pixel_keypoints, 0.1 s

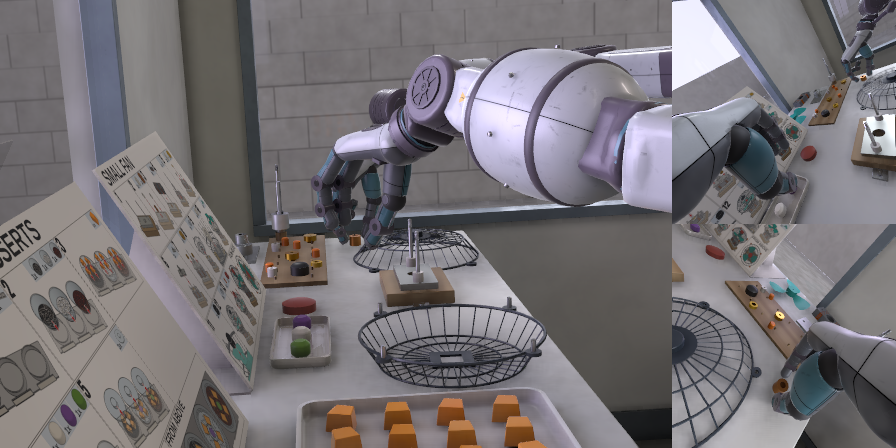R 35 15 1725, 6 98 20, -89 15 -44, 15, tips 22 33 153, 23 83 155, 9 54 93. L 28 0 1190, -19 88 43, 68 44 -59, 40, tips 22 -28 153, 30 -88 154, 6 -88 154. Base. Camera 386, -5 -98 -20

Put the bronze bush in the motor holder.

R514418500524508499510511501t499503500i500495500m500500500 L539374500535513501505485499t500500500i500501500m500501500 B500500500
